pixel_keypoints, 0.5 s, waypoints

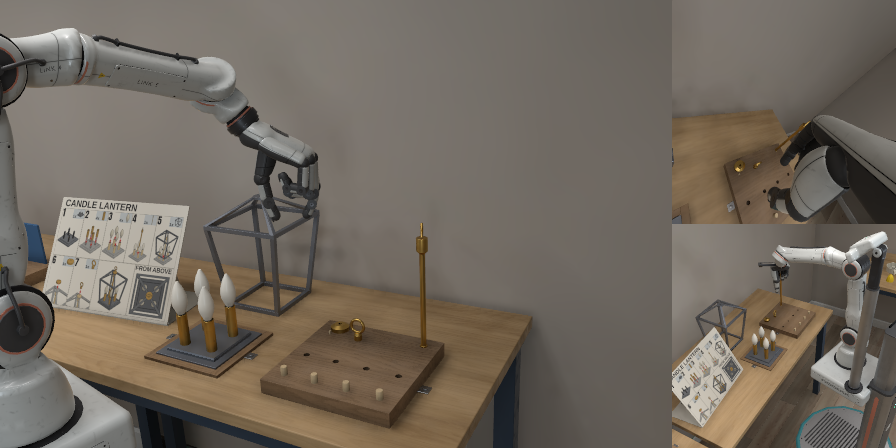R -90 -27 1313, 4 95 31, 99 -7 9, 24, tips 21 35 177, 21 99 178, 9 62 105, -14 57 94, -30 55 85. Base. Camera 680, -6 -95 -31

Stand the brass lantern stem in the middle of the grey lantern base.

R544389482537483473554474493t500500500i500499500m500500500r500500500l499501499 B500500500
